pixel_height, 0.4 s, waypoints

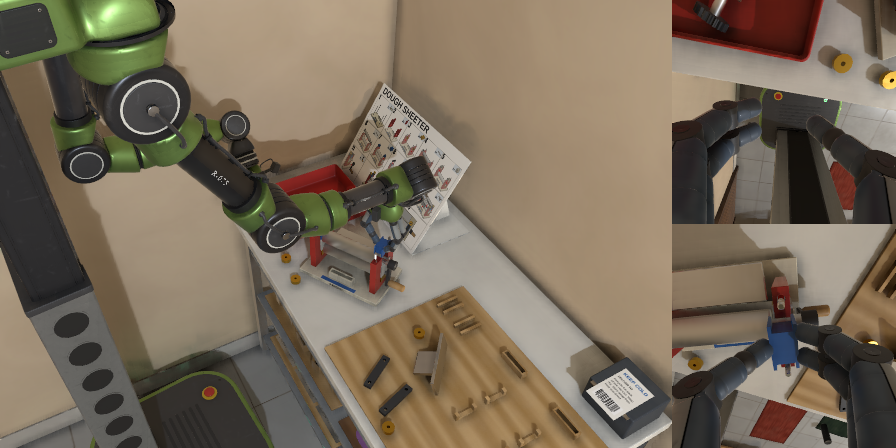R 107 1063 1060, 2 100 -1, 84 -2 -53, 18, tips 0 -18 144, 12 17 147, -12 17 146. L -215 1090 1193, 0 100 0, 55 0 -84, 37, tips 0 28 146, 12 -27 147, -12 -26 147. Base. Camera 1223, 0 69 73, 100 0 0

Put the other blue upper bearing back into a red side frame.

R382242154499501499485t500512496i500487495m500489496 L254212133500500500501t500500500i500499500m500500501 B500500500
